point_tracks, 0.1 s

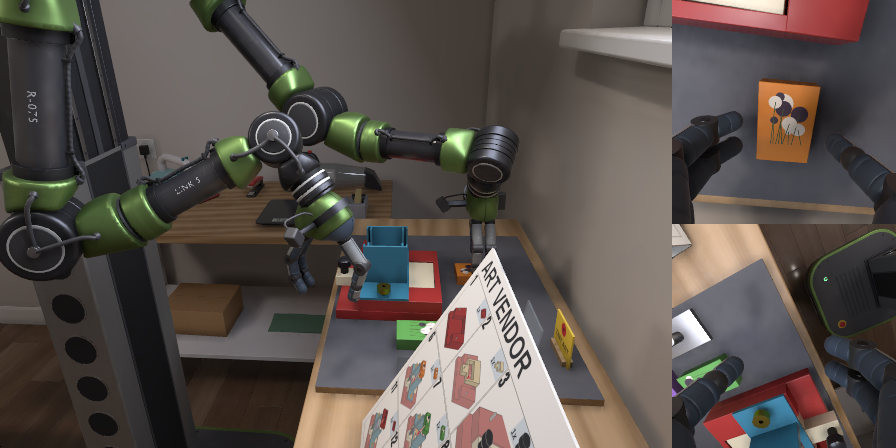R -11 97 751, 5 92 39, -89 -14 44, 66, tips 0 -42 145, 12 41 147, -12 41 147. L 279 64 957, 5 92 38, 11 -39 92, 67, tips 0 42 145, 12 -41 147, -12 -42 147. Base. Camera 506, -5 -92 -39
0: (323.0, 213.6, 0.704)
1: (352.8, 291.4, 0.732)
2: (303.7, 280.3, 0.770)
3: (0.000, -0.042, 0.145)
4: (0.012, 0.041, 0.147)
5: (-0.012, 0.041, 0.147)
10: (480.9, 198.3, 0.911)
11: (473.6, 246.2, 0.997)
12: (480.4, 266.0, 0.918)
13: (0.000, 0.042, 0.145)
14: (0.012, -0.041, 0.147)
15: (-0.012, -0.042, 0.147)
base: (0.000, 0.000, 0.000)

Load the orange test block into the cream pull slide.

0: (323.1, 213.6, 0.704)
1: (352.9, 291.4, 0.732)
2: (303.7, 280.3, 0.770)
3: (0.000, -0.043, 0.145)
10: (480.9, 208.3, 0.919)
11: (473.7, 254.9, 1.005)
12: (480.3, 275.4, 0.926)
13: (0.000, 0.043, 0.145)
